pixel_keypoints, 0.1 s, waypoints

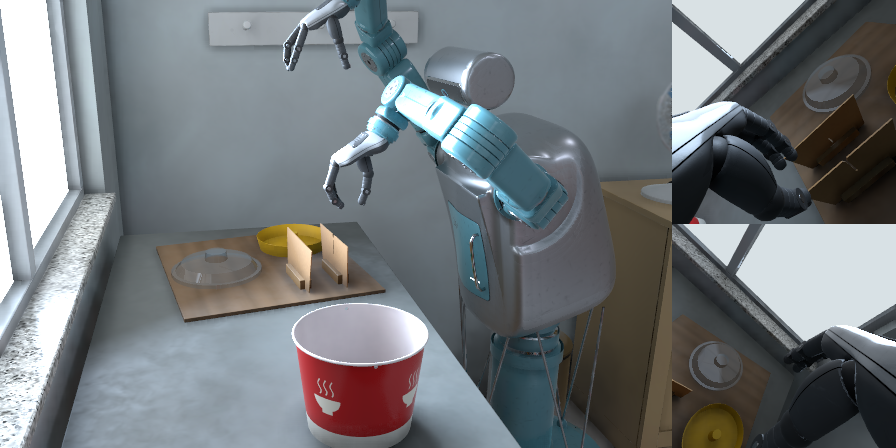R -37 -335 1514, 0 95 31, -98 6 -19, 96, tips 15 -12 123, 21 106 124, 4 106 125. L 28 -48 1424, 0 95 30, 95 -10 30, 31, tips 15 -23 124, 24 -68 125, 6 -70 125. Base. Camera 574, 0 -95 -31

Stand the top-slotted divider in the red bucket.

R481173500 L503393516512479514494482518t500494498i500503499m500503499 B500500500
